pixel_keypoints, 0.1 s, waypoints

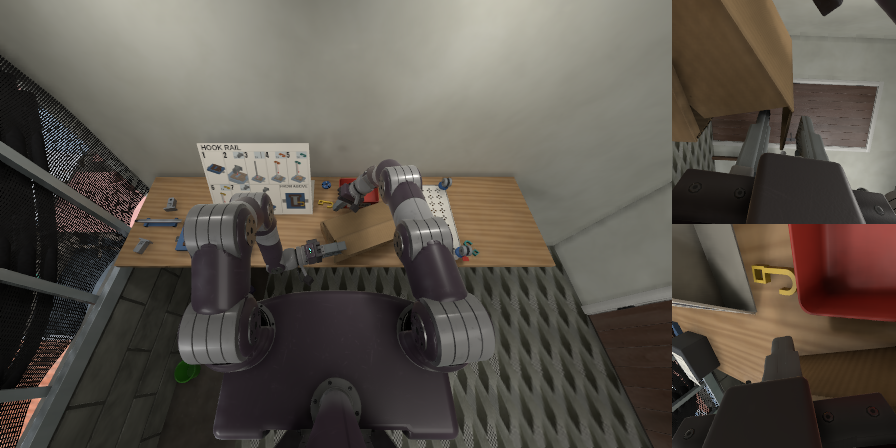R 1 -70 1001, -58 42 70, 81 29 51, 0. L 20 81 829, 97 -19 14, 6 -37 -93, 30. Base. Head 0 60. Camera 905, 0 -50 -87

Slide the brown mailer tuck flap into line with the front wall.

R518451500496471497502475503 L470545500505533517504535483 B500501500 E499499
